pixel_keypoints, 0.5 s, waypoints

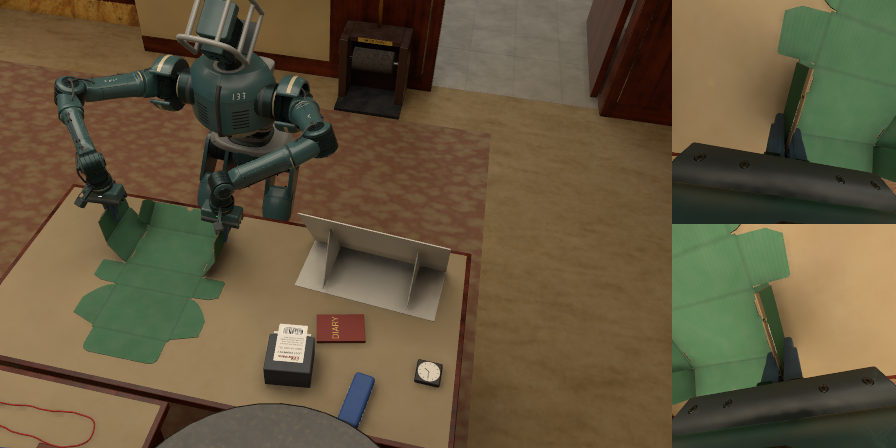R -666 -22 1895, 5 70 71, -98 -12 19, 3. L -332 37 1850, -10 68 72, -97 -22 7, 2. Base. Camera 1470, 2 -70 -72

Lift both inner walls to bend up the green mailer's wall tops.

R250435498275480494257479500 L402474491390511491409519492 B500500500
